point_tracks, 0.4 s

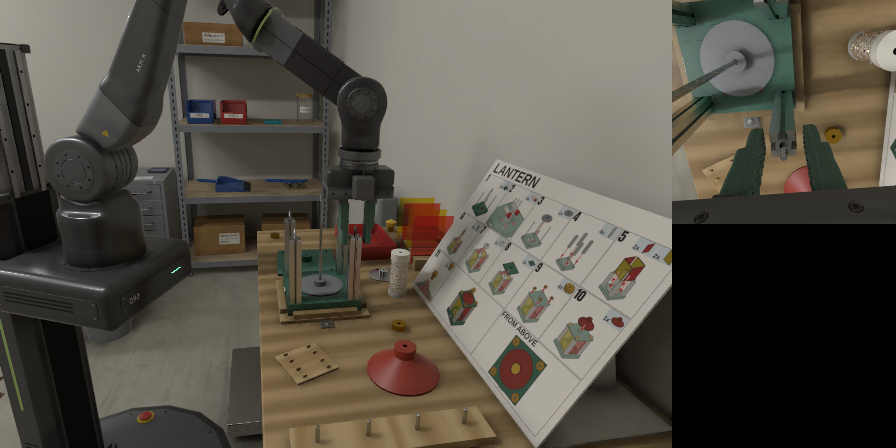R 33 21 740, -3 95 32, 98 -3 19, 30. Base. Camera 406, 3 -95 -32
0: (357.9, 166.9, 0.701)
1: (340.2, 235.9, 0.735)
2: (368.1, 234.9, 0.745)
base: (0.000, 0.000, 0.000)

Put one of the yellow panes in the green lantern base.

0: (368.3, 130.1, 0.706)
1: (352.3, 199.7, 0.745)
2: (376.1, 200.4, 0.746)
